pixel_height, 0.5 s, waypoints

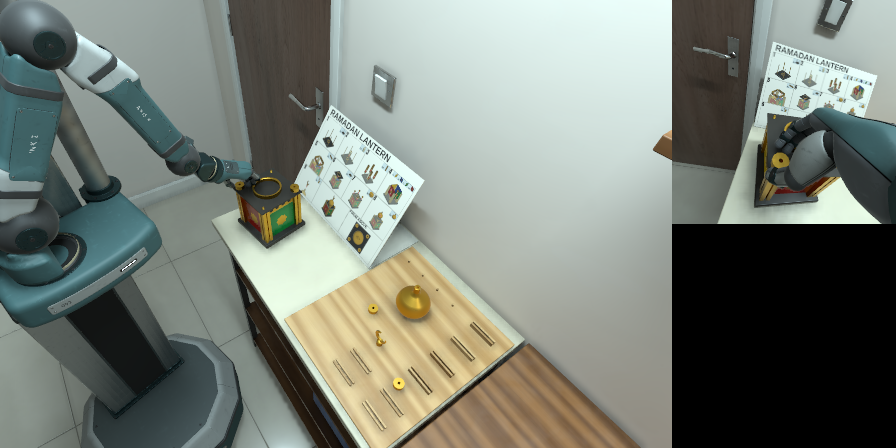R -249 777 872, -10 91 40, 96 -2 28, 30, tips 15 23 124, 24 69 126, 7 68 124. Base. Camera 943, 2 73 68, 100 -3 0

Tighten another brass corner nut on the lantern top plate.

R239178183500501502504t500501500i500500500m497508502 B500500500
